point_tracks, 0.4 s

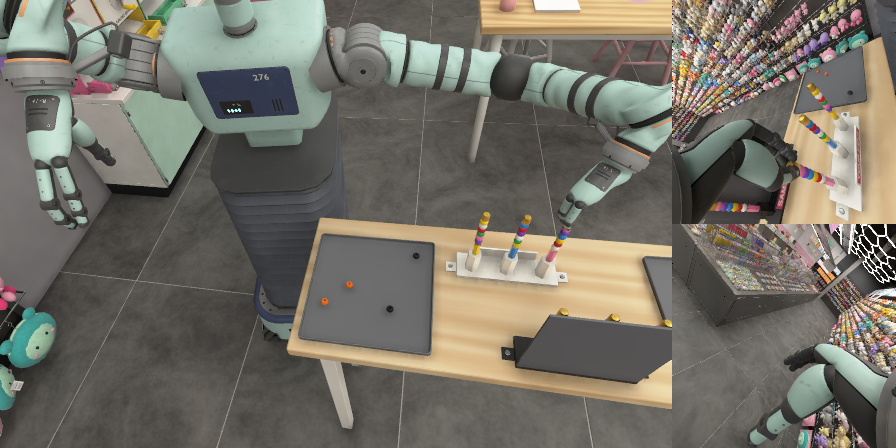R -291 -43 505, 9 62 78, -3 79 -62, 81, tips 13 -10 103, 18 89 104, 3 90 105. L 408 -10 731, 9 62 78, 77 -54 34, 5, tips 13 -30 104, 20 -46 105, 5 -49 105. Base. Camera 1592, -9 -62 -78
0: (26.3, 103.2, 0.412)
1: (107.9, 158.0, 0.536)
2: (75.9, 219.7, 0.474)
3: (0.013, -0.010, 0.103)
4: (0.018, 0.089, 0.104)
5: (0.003, 0.090, 0.105)
10: (597.0, 167.2, 0.638)
11: (574.0, 213.2, 0.735)
12: (565.8, 220.9, 0.727)
13: (0.013, -0.030, 0.104)
14: (0.020, -0.046, 0.105)
15: (0.005, -0.049, 0.105)
base: (0.000, 0.000, 0.000)

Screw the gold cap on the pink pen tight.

0: (26.5, 101.9, 0.412)
1: (108.0, 157.1, 0.537)
2: (75.9, 218.6, 0.474)
10: (596.6, 167.0, 0.639)
11: (568.1, 210.2, 0.742)
12: (570.7, 223.6, 0.724)
13: (0.015, -0.027, 0.104)
14: (0.020, -0.050, 0.105)
15: (0.005, -0.052, 0.105)
